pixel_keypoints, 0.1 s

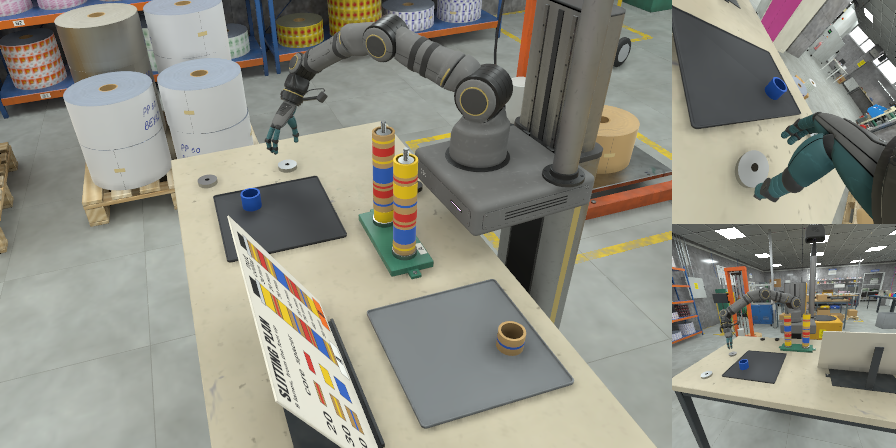R -142 -222 1655, 6 81 58, -69 45 -56, 68, tips 12 -1 105, 18 79 105, 3 79 105. Base. Camera 1646, -5 -81 -59

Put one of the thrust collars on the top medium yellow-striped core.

R444321501459373499438388502i500500500m500500500 B500500500
